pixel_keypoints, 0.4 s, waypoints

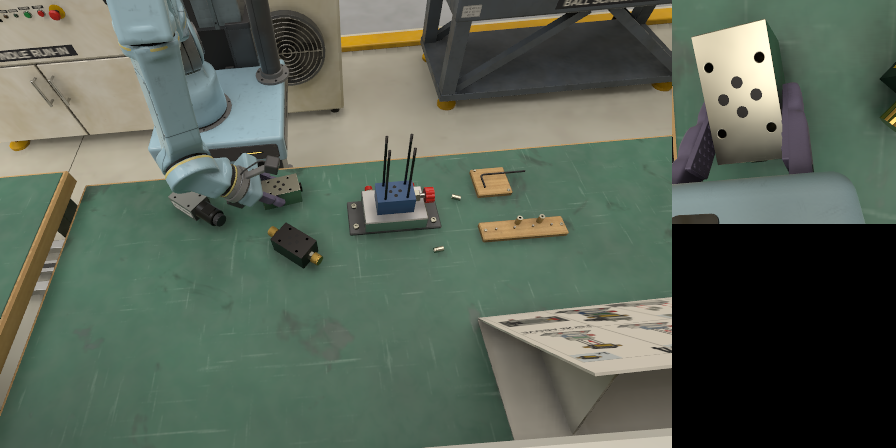R -118 -49 800, 69 26 67, 24 80 -55, 46. Base. Camera 654, -5 -56 -83

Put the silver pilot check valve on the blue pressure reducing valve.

R415343332471375345474408344
